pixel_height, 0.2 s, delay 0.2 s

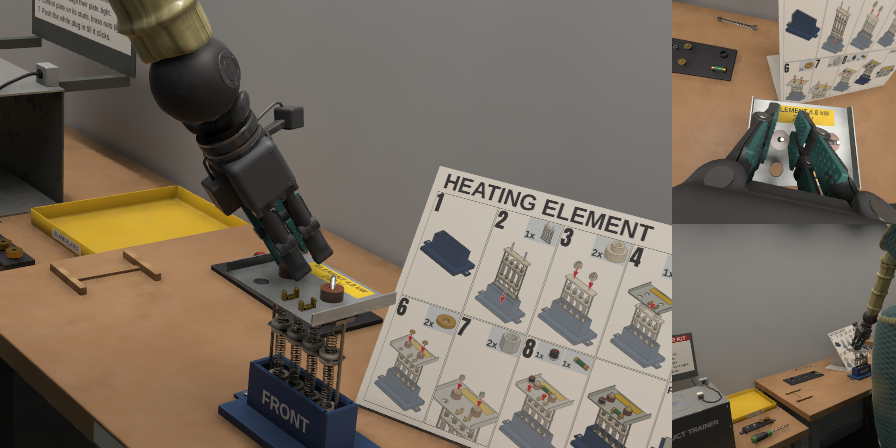R 0 437 1121, 49 83 27, 48 0 -88, 23. Camera 646, 3 34 94, 100 -9 0

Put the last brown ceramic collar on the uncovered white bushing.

R298250207499500500494
